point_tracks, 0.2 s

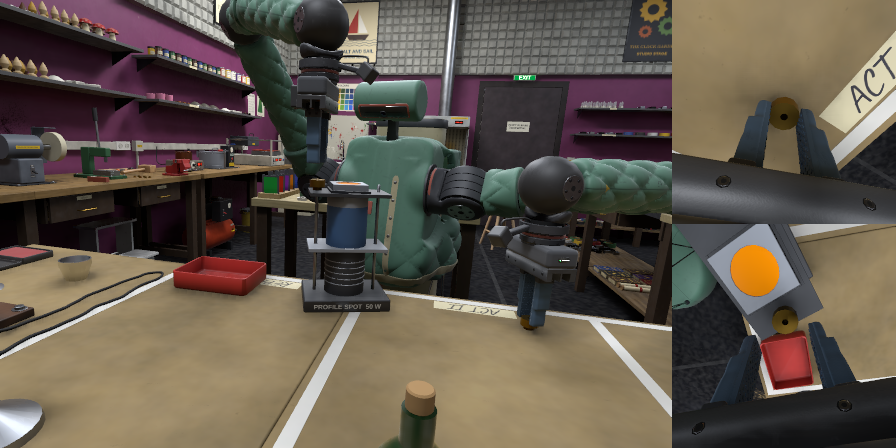R -32 -116 682, -4 98 19, -18 18 -97, 44. L 315 145 647, -4 98 19, -12 -20 97, 24. Base. Camera 280, 4 -98 -19
0: (318.7, 81.1, 0.659)
1: (320.2, 154.6, 0.713)
2: (311.7, 155.2, 0.651)
10: (540.4, 240.8, 0.624)
11: (521.8, 307.4, 0.668)
12: (538.2, 318.8, 0.625)
base: (0.000, 0.000, 0.000)

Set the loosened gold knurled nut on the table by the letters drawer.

0: (319.4, 81.2, 0.657)
1: (322.1, 154.9, 0.711)
2: (312.0, 155.6, 0.650)
10: (540.3, 241.3, 0.624)
11: (522.5, 308.3, 0.666)
12: (537.1, 318.6, 0.627)
